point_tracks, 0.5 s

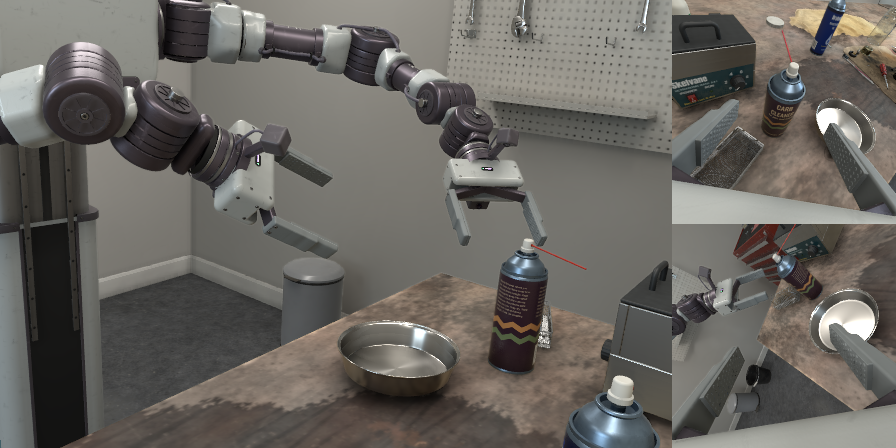R -17 -16 810, 76 38 53, 6 78 -63, 104. L 239 16 954, 10 74 -67, -99 -1 -16, 104. Camera 428, 6 -96 -28
0: (239.2, 168.2, 0.746)
1: (318.9, 172.7, 0.849)
2: (323.5, 250.3, 0.771)
10: (480.5, 176.3, 1.034)
11: (460.0, 233.5, 0.943)
12: (541.4, 234.5, 0.964)

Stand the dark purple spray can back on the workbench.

done
